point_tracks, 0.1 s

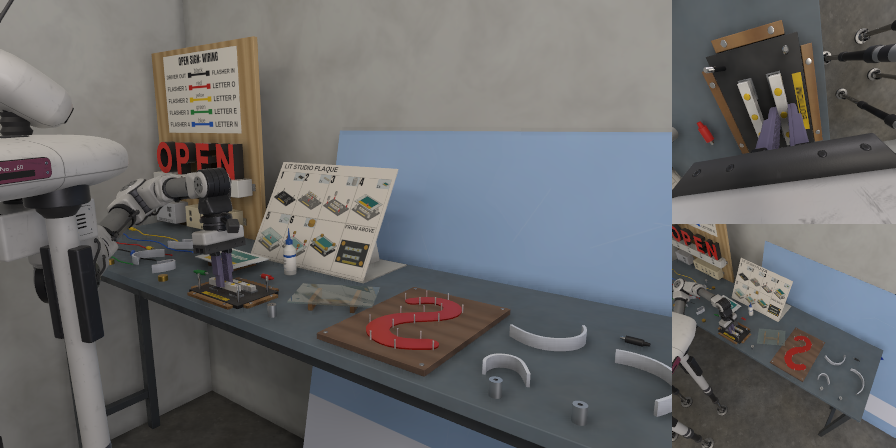R -255 129 1198, 9 99 14, -65 17 -74, 13. Base. Camera 406, -2 -98 -21
0: (216.9, 227.9, 1.181)
1: (229.1, 277.8, 1.210)
2: (217.4, 281.3, 1.186)
base: (0.000, 0.000, 0.000)

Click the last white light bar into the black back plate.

0: (218.0, 229.3, 1.184)
1: (228.0, 279.7, 1.209)
2: (220.8, 281.9, 1.194)
